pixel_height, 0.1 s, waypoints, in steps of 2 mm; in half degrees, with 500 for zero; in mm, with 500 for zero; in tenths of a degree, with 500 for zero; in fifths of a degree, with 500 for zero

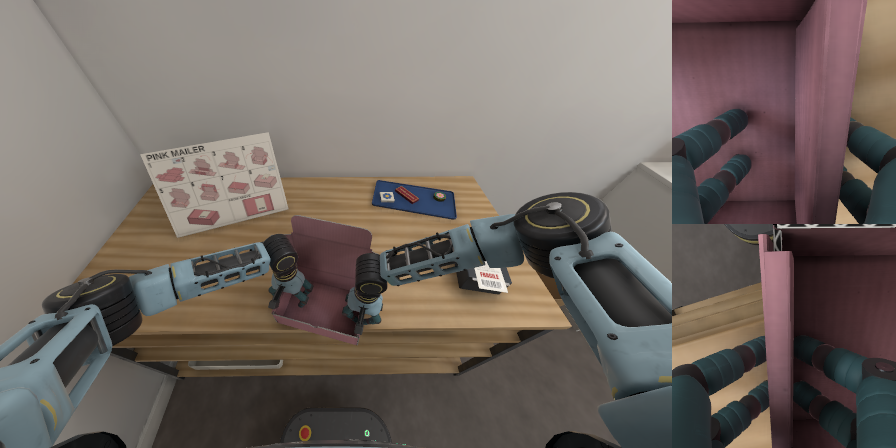R 72 659 253, -1 100 0, -96 -1 26, 8, tips 18 -12 127, 19 12 127, -19 12 127, -19 -11 128. L -129 669 313, 0 100 0, -96 0 28, 49, tips 18 33 131, 19 -32 131, -19 -32 131, -19 33 131. Base. Head 0 48. Camera 1487, 0 74 67, 100 0 0

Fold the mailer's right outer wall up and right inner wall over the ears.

R361313412500500500492t500514494i500479489m500477489r500525485 L292294409500499500501t500499499i500500500m500500500r500500500 B500500500 E501500
